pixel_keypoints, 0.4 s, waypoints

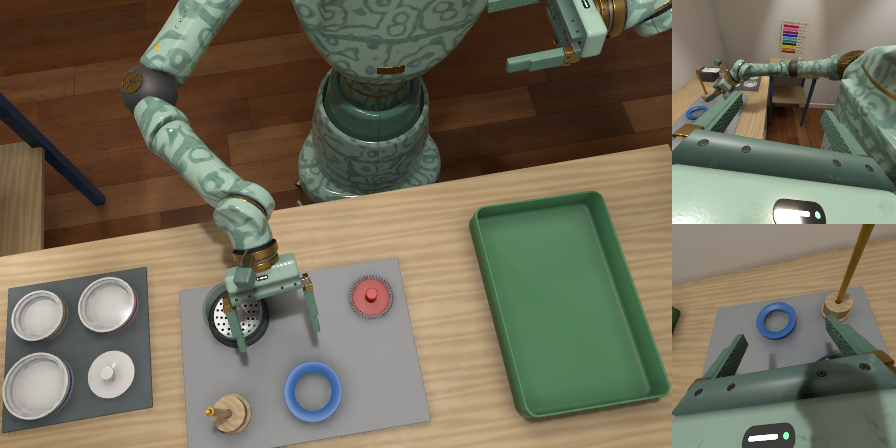R -92 176 865, 22 94 27, -96 25 -9, 109. L 244 -275 775, -98 17 12, -9 -88 47, 110. Camera 1001, 0 -35 -94

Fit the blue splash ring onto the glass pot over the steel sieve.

R470608528514707520433710532 L753188499657168499678265499
